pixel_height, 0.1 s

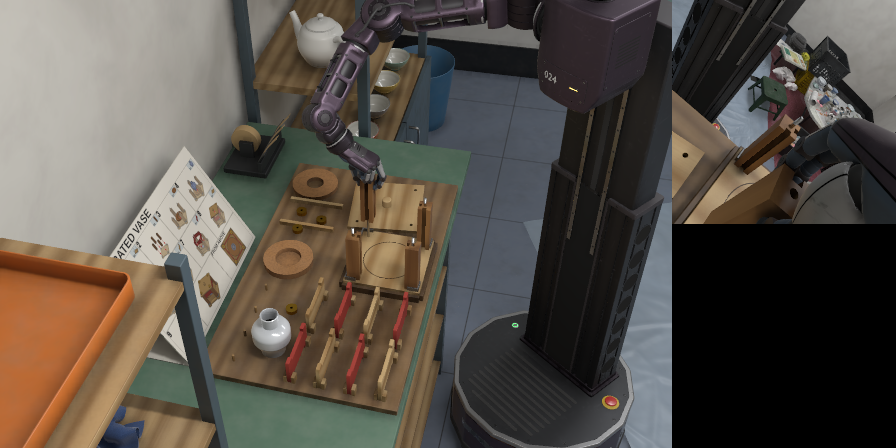R 22 1258 1541, 3 100 -1, 96 -3 -27, 24, tips 12 23 104, 19 59 105, 5 60 105, -8 36 47, -18 35 43. Base. Camera 1468, -3 67 74, 100 4 0

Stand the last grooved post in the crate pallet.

R366193178500500501485t502523492i499488497m500489496r500500500l501499501 B500500500
